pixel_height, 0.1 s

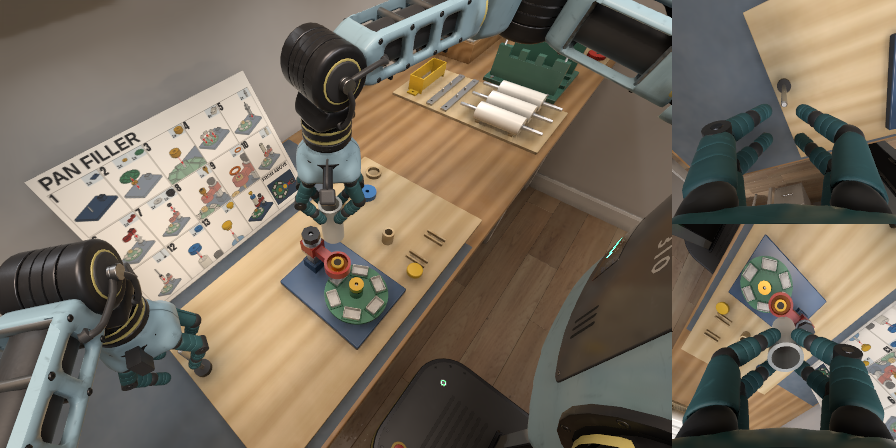R -20 389 331, -1 100 1, -100 -1 -2, 10, tips 19 -11 129, 19 15 130, -19 15 130, -19 -13 131. L -239 469 132, 1 100 0, 88 0 47, 24, tips 19 20 131, 19 -20 131, -19 -21 131, -19 20 131. Base. Camera 608, -3 79 61, 100 3 0

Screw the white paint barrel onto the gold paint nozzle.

R336232189499488499491t499510496i500477489m500478490r501523488 L174356138500500500501t500500500i500499500m500500500r500500500 B500500500
